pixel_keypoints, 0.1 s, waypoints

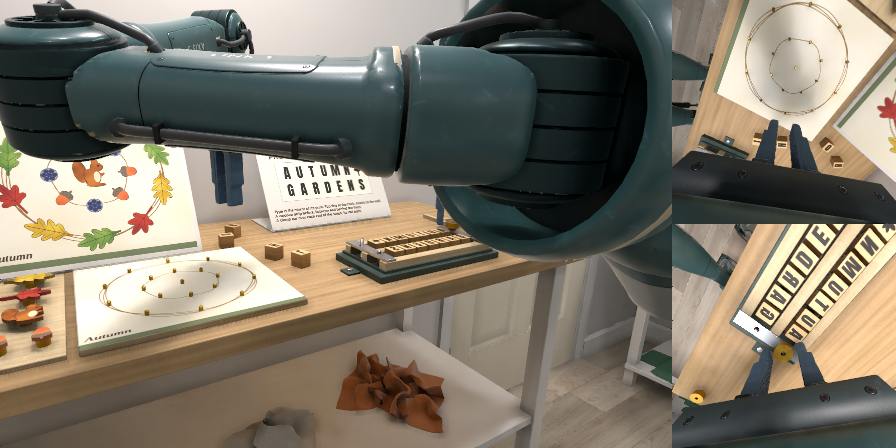R 212 -10 789, -2 97 24, -99 -5 15, 34. L -151 -40 614, 0 97 25, -74 -17 65, 18. Base. Camera 234, 2 -97 -25

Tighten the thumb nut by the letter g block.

R620390500626488521604492479 L387325500386454498400459502 B500500500
